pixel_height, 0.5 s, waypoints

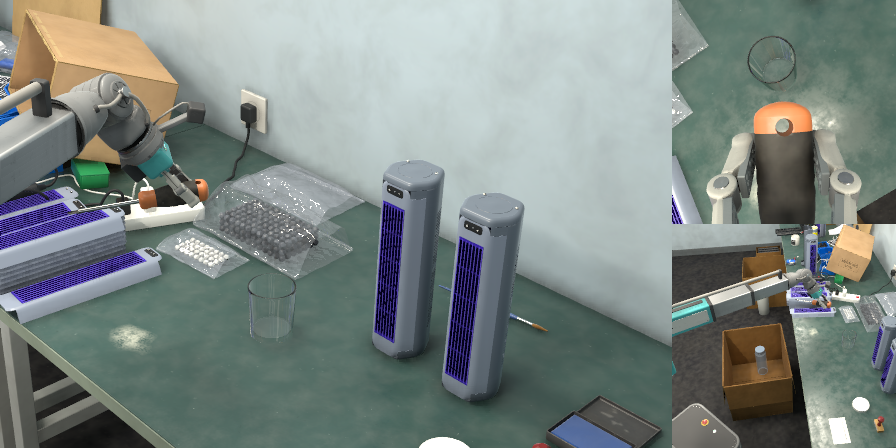R -189 693 1392, 57 79 24, 27 10 -96, 31. Camera 990, 2 47 88, 100 -4 0

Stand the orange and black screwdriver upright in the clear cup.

R188191296500500500499
